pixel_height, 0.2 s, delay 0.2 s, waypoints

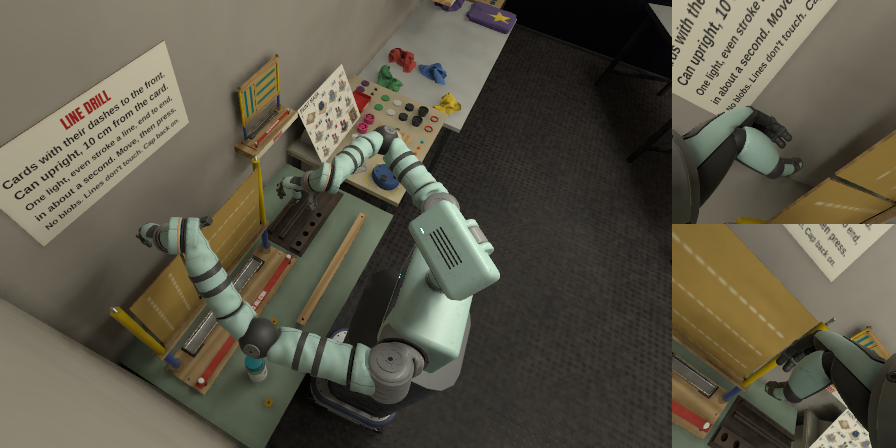R -56 943 693, -15 99 2, -86 -14 50, 26, tips 13 20 104, 18 59 105, 3 59 105. L -359 852 460, -17 98 5, 90 18 -41, 26, tips 13 -20 104, 18 -59 106, 3 -58 105. Base. Camera 1481, 8 84 54, 100 -10 0

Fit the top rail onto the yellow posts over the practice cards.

R289194536499500500500t500500500i500500500m500499500 L161237632499500500501t500500500i500500500m500501500 B505464460
